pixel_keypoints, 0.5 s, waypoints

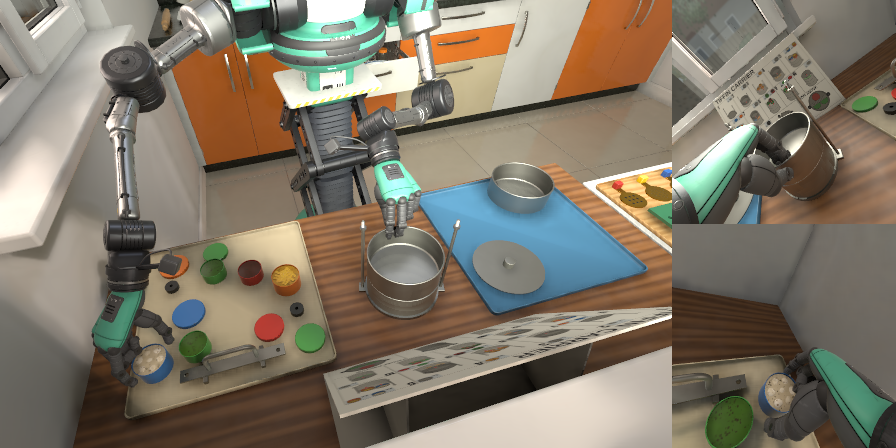R -325 235 618, 22 77 60, -42 63 -66, 46, tips 15 5 124, 15 88 125, 6 43 74, -10 40 66, -22 39 59. L 114 14 723, 10 89 44, -24 -40 88, 0, tips 15 -41 123, 23 -52 125, 7 -53 125, -10 -43 56, -22 -42 51. Base. Camera 624, -5 -71 -70

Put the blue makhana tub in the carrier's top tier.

R273636499325681492302720506t500507500i500491500m500500499r500500500l500500500 L552425502552504505557513498t500504500i500496500m500497500r500501500l500500500 B500500500
